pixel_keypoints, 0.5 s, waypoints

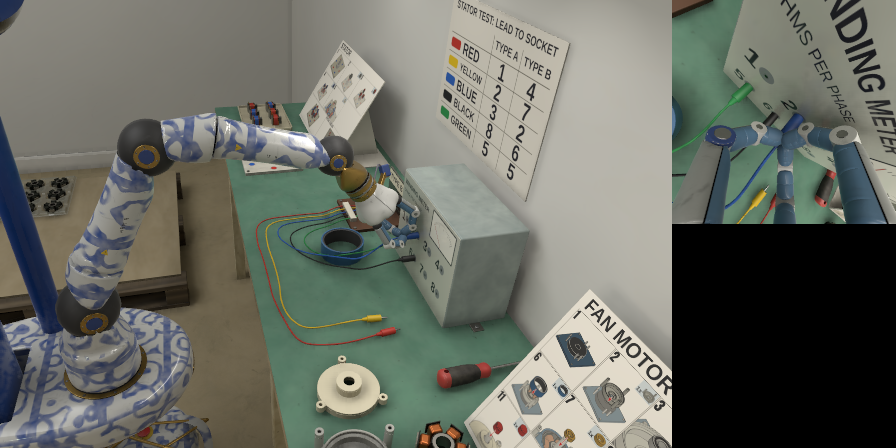R 144 28 1129, 59 61 53, 52 22 -83, 0, tips 0 -10 133, 6 2 129, -7 6 133. Base. Camera 1539, 4 -83 -56

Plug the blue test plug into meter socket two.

R534465500564518497568520502t500497499i505503502m498500497 B500500500
